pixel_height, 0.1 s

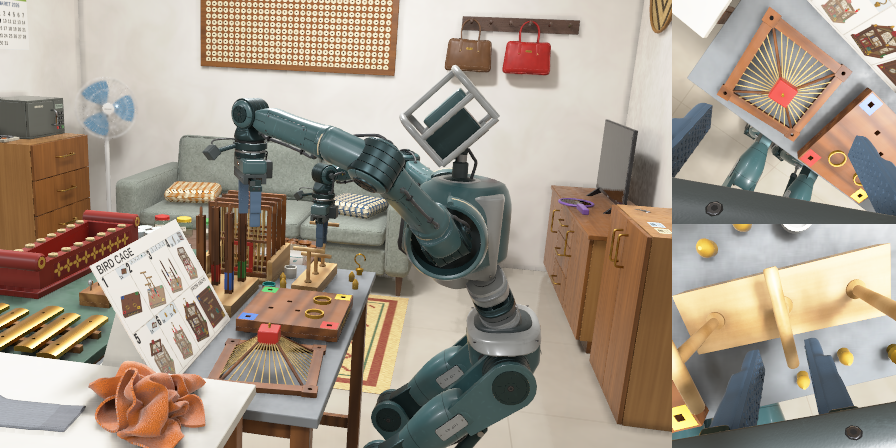R -19 549 1993, 0 100 0, 24 0 97, 34. L -167 327 1377, 0 100 0, -31 0 95, 110. Base. Camera 689, 1 24 97, 100 -5 0

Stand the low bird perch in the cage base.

R318244129500500500500 L248213362 B500500500
